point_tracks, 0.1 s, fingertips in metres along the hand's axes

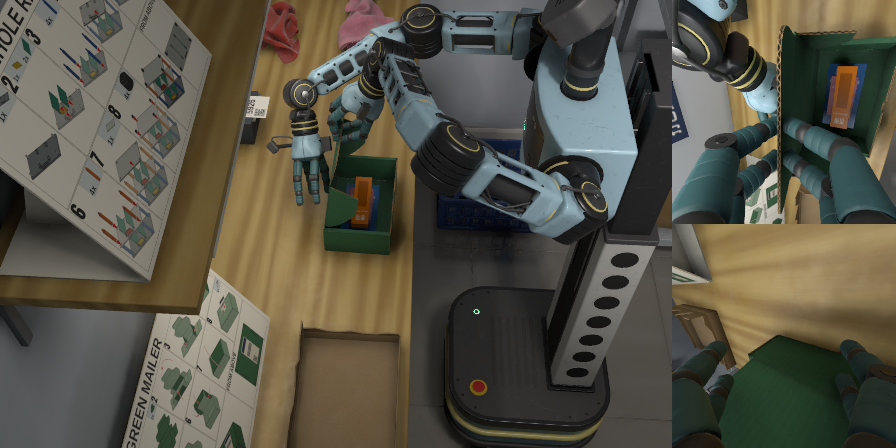R -49 -68 1771, 13 97 22, 19 -24 95, 104, tips 19 -60 131, 19 60 131, -19 60 131, -19 -59 131. L 13 -192 1647, -41 53 74, 91 33 26, 0, tips 19 5 129, 19 -8 131, -19 -8 131, -19 5 131. Base. Camera 2235, -3 -62 -78
0: (305.6, 139.0, 1.745)
1: (306.8, 198.3, 1.712)
2: (318.6, 187.1, 1.830)
3 thumb: (0.019, -0.060, 0.131)
4 index: (0.019, 0.060, 0.131)
5 middle: (-0.019, 0.060, 0.131)
6 ring: (-0.019, -0.059, 0.131)
10: (366.7, 92.3, 1.558)
11: (345.6, 132.0, 1.650)
12: (336.8, 128.5, 1.645)
13 thumb: (0.019, 0.005, 0.129)
14 index: (0.019, -0.008, 0.131)
15 middle: (-0.019, -0.008, 0.131)
16 ring: (-0.019, 0.005, 0.131)
base: (0.000, 0.000, 0.000)

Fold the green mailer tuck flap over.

0: (305.5, 139.0, 1.745)
1: (306.7, 198.4, 1.712)
2: (318.6, 187.1, 1.830)
3 thumb: (0.019, -0.059, 0.131)
5 middle: (-0.019, 0.061, 0.131)
6 ring: (-0.019, -0.060, 0.131)
10: (383.4, 101.2, 1.569)
11: (351.3, 135.4, 1.655)
12: (343.6, 130.8, 1.647)
13 thumb: (0.019, -0.012, 0.120)
14 index: (0.019, 0.021, 0.112)
15 middle: (-0.019, 0.021, 0.112)
16 ring: (-0.019, -0.024, 0.111)
